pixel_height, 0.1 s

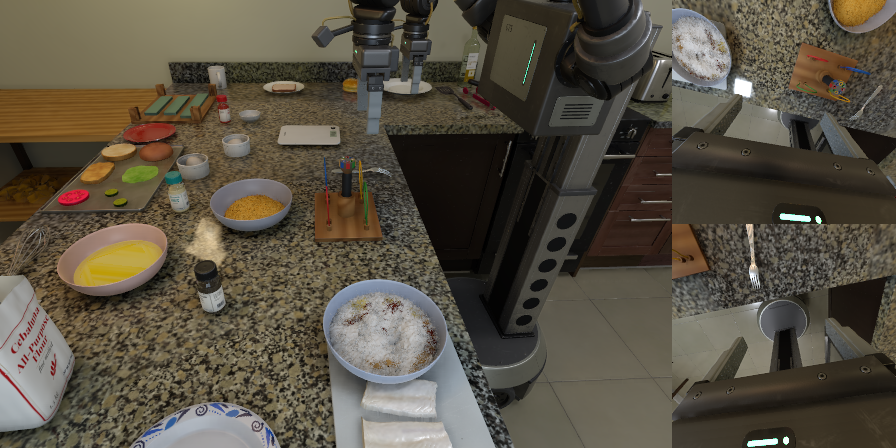R 212 303 1131, 0 100 0, -9 0 100, 110. L 59 240 687, 0 100 0, -9 0 100, 110. Camera 559, 1 58 82, 100 -1 0

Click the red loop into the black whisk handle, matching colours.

R407082255500500500500 L364113318500500500500
